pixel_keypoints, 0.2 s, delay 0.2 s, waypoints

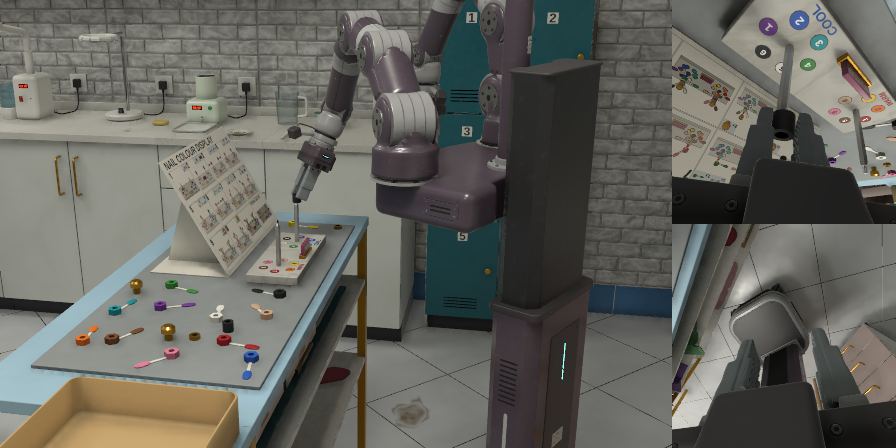R 228 -209 2107, 1 95 32, 87 -16 46, 48. L -87 -75 1995, -40 91 11, 41 28 -87, 21. Base. Camera 698, -1 -95 -31

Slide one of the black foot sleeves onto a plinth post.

R588308500576380500597375500 L483412507466482509461477505 B500500499
